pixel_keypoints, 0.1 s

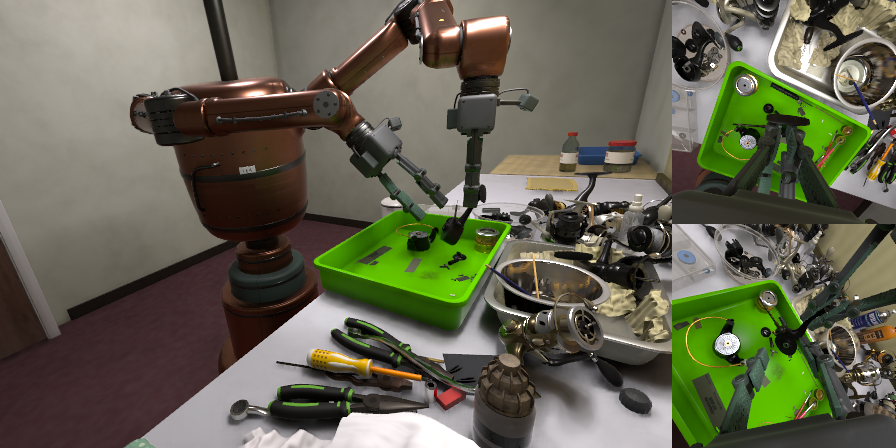R 187 -40 651, 70 71 2, 40 -36 -84, 57. L 265 -55 615, 5 95 30, -44 29 -85, 10. Camera 329, -8 -94 -33

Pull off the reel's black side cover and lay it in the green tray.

R548410500577483499601459500 L638362500632458507634454493
